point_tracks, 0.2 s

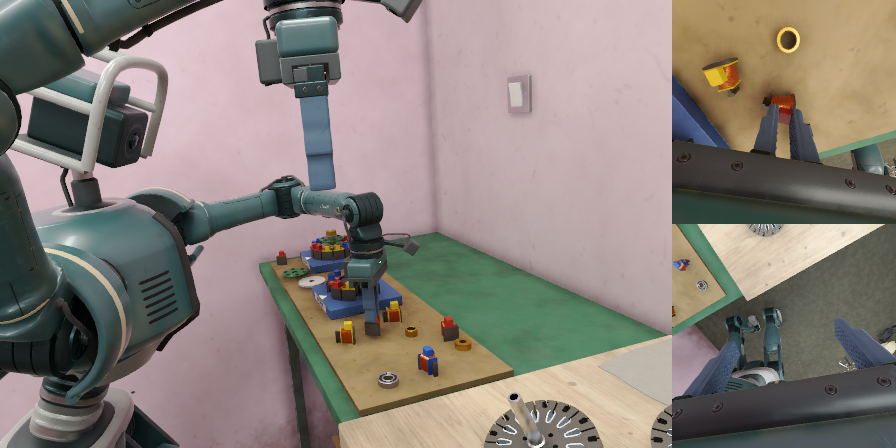R -13 -53 470, 10 97 23, 3 23 -97, 110. L 71 175 1003, 10 97 23, -33 25 -91, 14. Base. Camera 465, -10 -97 -23
0: (306.0, 27.7, 0.442)
1: (320.0, 158.2, 0.533)
2: (320.7, 175.2, 0.407)
10: (366.1, 254.1, 0.975)
11: (369.0, 316.0, 0.987)
12: (373.7, 308.9, 1.018)
base: (0.000, 0.000, 0.000)

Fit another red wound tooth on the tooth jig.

0: (305.9, 27.6, 0.442)
1: (320.0, 158.2, 0.533)
2: (320.6, 175.2, 0.406)
10: (361.8, 244.5, 0.984)
11: (365.3, 304.5, 1.003)
12: (368.9, 300.6, 1.021)
